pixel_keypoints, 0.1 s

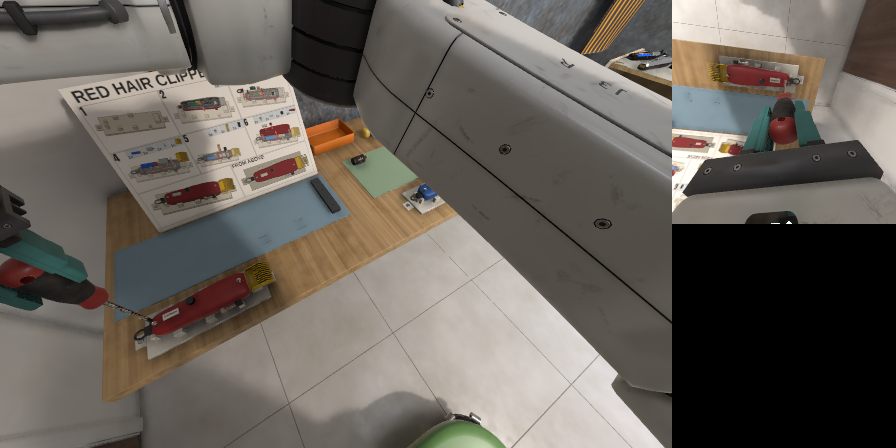R -309 62 243, 3 60 80, -68 59 -42, 31. Base. Head -28 54. Camera 1303, 0 -58 -81

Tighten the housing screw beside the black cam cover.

R087481494232558507189617492 B500500500
